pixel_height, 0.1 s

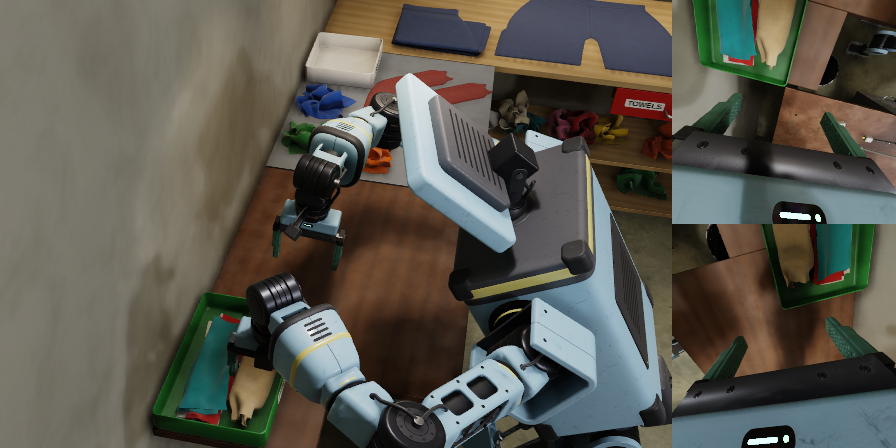R -30 1172 1214, -9 100 0, -98 -9 20, 110. L -90 1175 916, -9 100 4, 98 9 -19, 110. Base. Camera 1387, 2 67 75, 100 -3 0

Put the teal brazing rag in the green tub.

done
